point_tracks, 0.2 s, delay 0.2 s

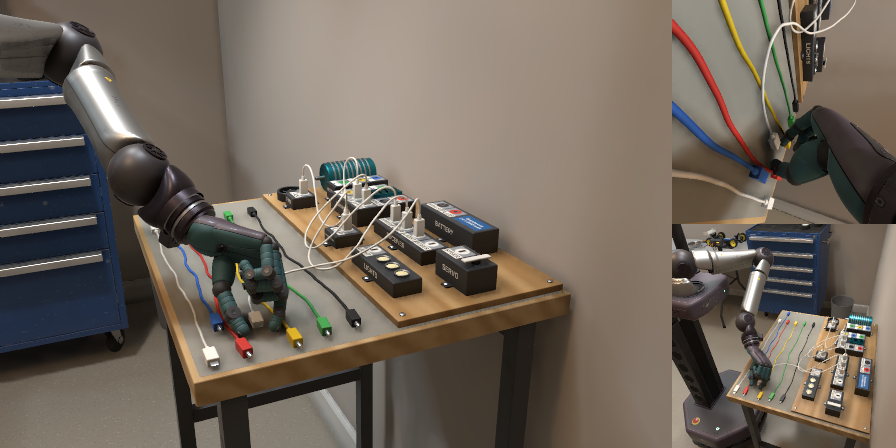R -91 115 733, 22 88 -43, 96 -11 26, 11, tips 15 29 125, 15 66 125, 6 44 74, -10 41 66, -21 39 60. Base. Camera 1190, -2 -94 -34
0: (241.0, 230.9, 0.784)
1: (243.6, 324.0, 0.729)
2: (270.1, 319.9, 0.737)
3: (0.015, 0.029, 0.125)
4: (0.015, 0.066, 0.125)
5: (0.006, 0.044, 0.074)
6: (-0.010, 0.041, 0.066)
7: (-0.021, 0.039, 0.060)
base: (0.000, 0.000, 0.000)

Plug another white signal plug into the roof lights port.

0: (235.3, 223.8, 0.809)
1: (241.4, 313.0, 0.754)
2: (266.5, 308.6, 0.764)
3: (0.016, 0.028, 0.125)
7: (-0.021, 0.039, 0.059)
